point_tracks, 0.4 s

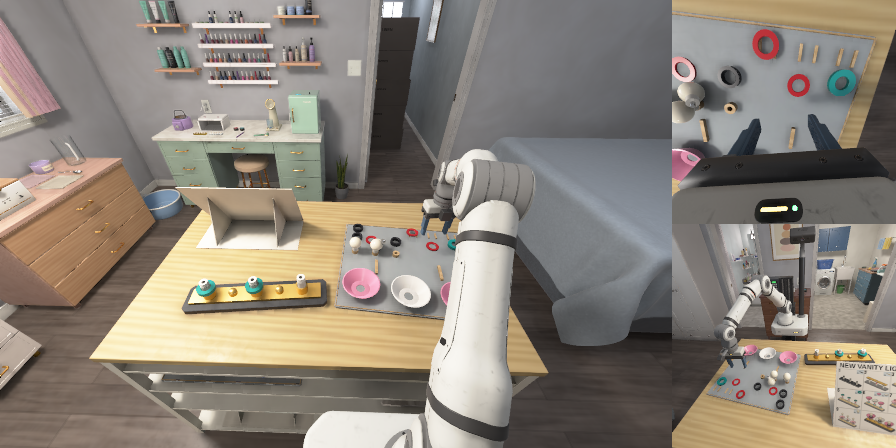R 346 24 879, 0 78 63, 100 -4 5, 68. Base. Camera 1514, 0 -78 -63
0: (442.3, 201.4, 0.804)
1: (421.0, 230.3, 0.877)
2: (445.2, 229.3, 0.881)
base: (0.000, 0.000, 0.000)

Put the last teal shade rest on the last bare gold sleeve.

0: (463.0, 204.7, 0.847)
1: (441.1, 232.0, 0.920)
2: (464.2, 230.9, 0.924)
